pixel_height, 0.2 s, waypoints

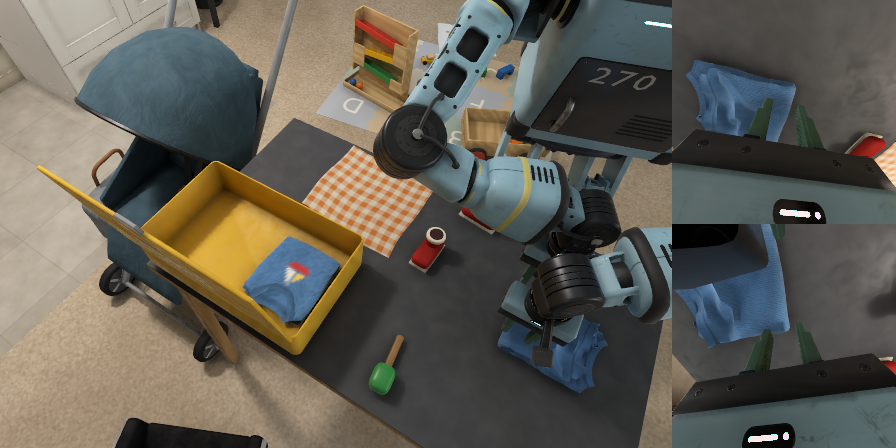R 389 739 365, -4 100 -6, -84 0 54, 33. L 333 737 272, 3 100 5, -84 0 54, 32. Base. Camera 806, 0 82 57, 100 0 0

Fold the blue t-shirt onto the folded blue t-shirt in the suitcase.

R531286057501500499500 L514332058499500501500 B500500500
